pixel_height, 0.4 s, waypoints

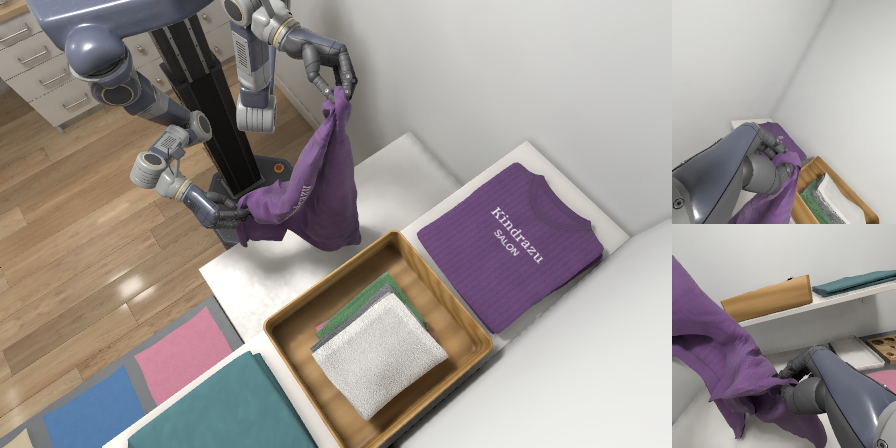R -239 945 419, 78 58 21, 34 -12 -93, 0, tips 14 55 118, 23 58 126, 3 60 126, -13 51 122, -28 53 109. L -2 582 465, 22 40 -89, -98 5 -22, 0, tips 18 -47 121, 21 -60 126, 4 -55 124, -12 -51 122, -28 -53 109. Base. Camera 1286, 0 93 37, 100 0 0

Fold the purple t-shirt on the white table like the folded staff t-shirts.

R236212343497492503500t506520486i496475488m501487494r500500500 L337098703502503499501t503471482i498526488m501509495r500500500l500500500 B500500500
